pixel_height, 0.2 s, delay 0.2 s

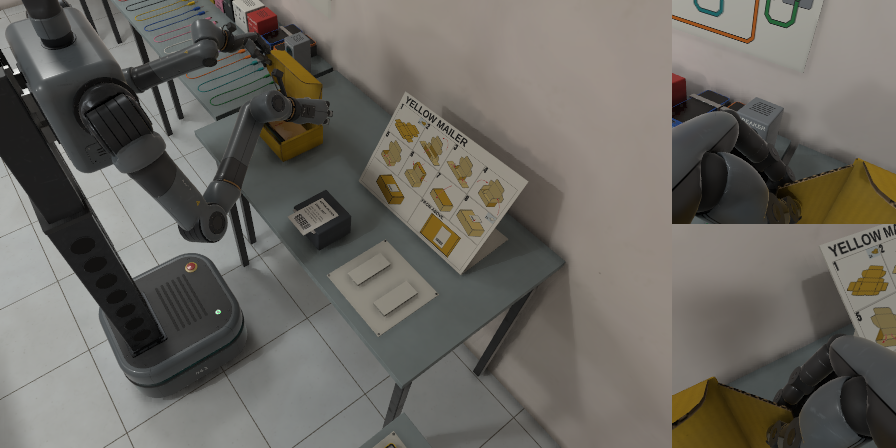R -38 954 1168, 9 67 74, 99 3 -14, 0, tips 17 39 123, 24 53 124, 6 53 124, -13 51 121. L -201 952 1404, 71 67 -21, -26 -3 -96, 0, tips 17 -39 123, 24 -52 124, 6 -54 124, -13 -49 121. Base. Camera 1125, 1 79 61, 100 -1 0

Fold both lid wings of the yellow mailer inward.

R315106173501506500500t503519492i499489495m500495497r500498499 L268062175500482499500t503479491i499513494m500506497r500504498 B500500500
